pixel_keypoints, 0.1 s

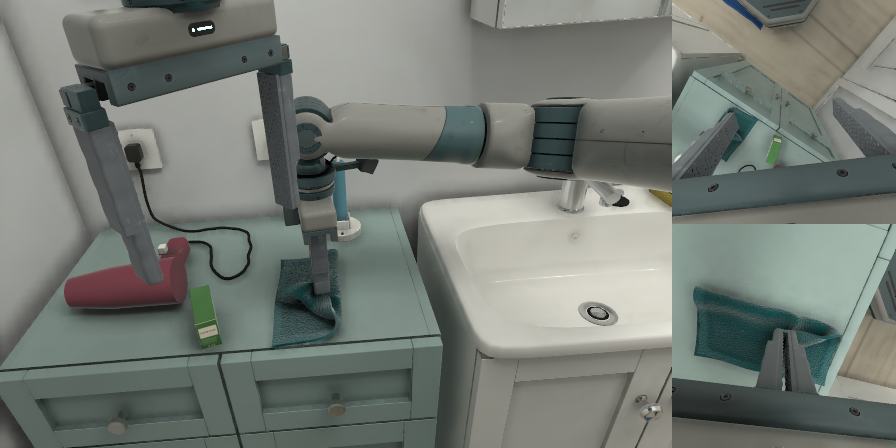R -24 95 734, 6 85 52, 17 50 -85, 4. L -92 1 376, 6 86 51, -67 42 -62, 128. Camera 500, -6 -86 -51

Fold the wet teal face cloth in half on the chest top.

R477491497482579500484595494 L356278500305563500453450500
